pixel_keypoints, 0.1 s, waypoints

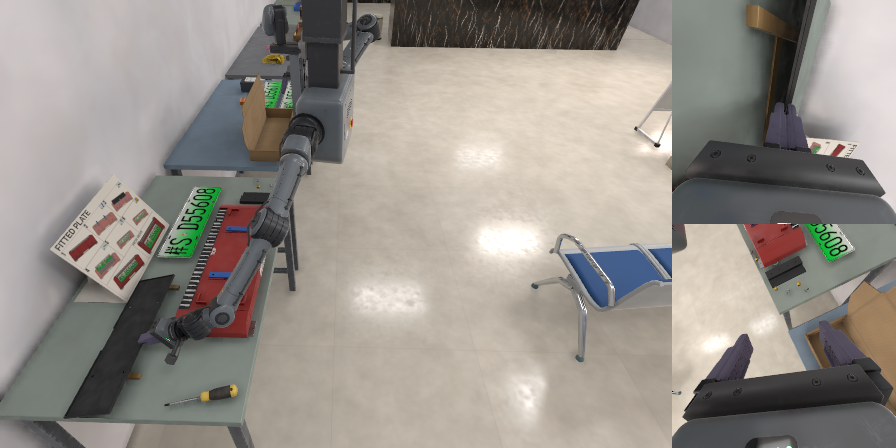R -210 -644 1858, -21 98 4, -95 -21 23, 94. L -594 359 1180, -90 30 30, -43 -69 -58, 4. Base. Camera 1100, 1 -76 -66

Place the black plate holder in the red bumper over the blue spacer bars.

R461267500467305500446300500 L337653490306665493309668488
